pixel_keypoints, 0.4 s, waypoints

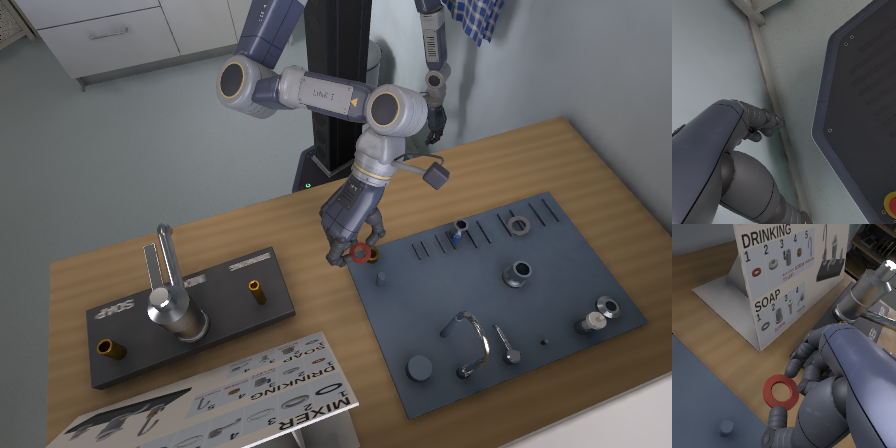R 38 50 638, 17 65 74, -79 54 -30, 18, tips 17 22 107, 17 68 108, 6 43 73, -10 41 65, -21 39 59. L 319 -357 1442, -29 10 95, -53 -85 -7, 96, tips 15 12 123, 21 -106 124, 4 -106 125, -13 -107 122, -28 -104 102. Base. Camera 1505, 0 -50 -86

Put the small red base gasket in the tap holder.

R412482448444561438425574445t500500500i500499500m500500500r500500500l500500500 L600340500575337500591377500 B500500500
